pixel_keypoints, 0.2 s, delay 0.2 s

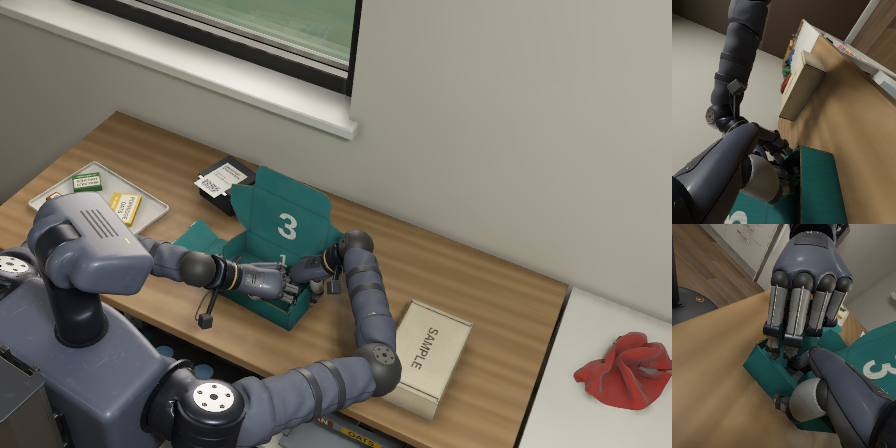R -70 174 1740, -4 71 70, -96 -22 17, 5, tips 15 36 124, 23 58 125, 6 54 123, -10 43 56, -22 42 51. L -118 159 1679, 32 28 91, -94 0 33, 27, tips 15 -27 125, 26 -71 126, 6 -67 125, -10 -40 66, -22 -39 59. Base. Camera 2160, 8 -71 -70

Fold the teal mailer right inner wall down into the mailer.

R470555498476612497463607498t500498500i500503500m500503501r500499501l501499500 L424599512436616511449617515t500500499i495530489m500500500r500500500l500500500 B500500500
